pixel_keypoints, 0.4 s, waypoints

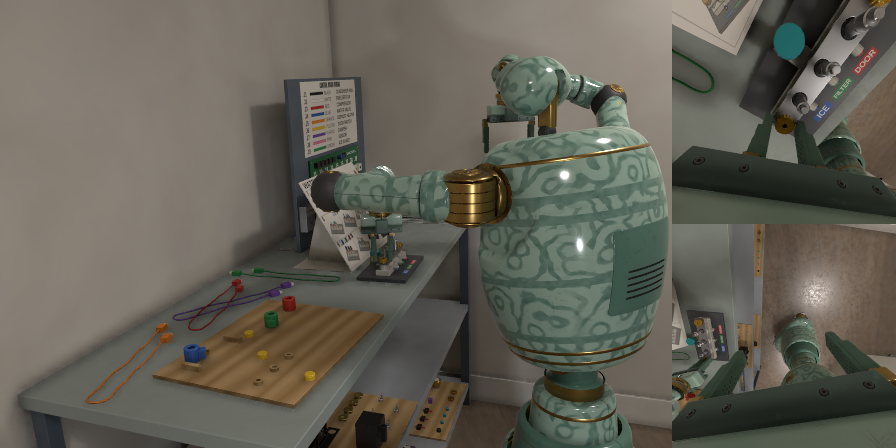R 488 -216 1654, 6 97 23, 100 -5 -6, 110. L 129 90 1613, 6 97 25, 100 -6 -3, 31. Base. Camera 537, -6 -97 -23

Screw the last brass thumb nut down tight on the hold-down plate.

R670321500 L543484501552544510538550490 B500500500
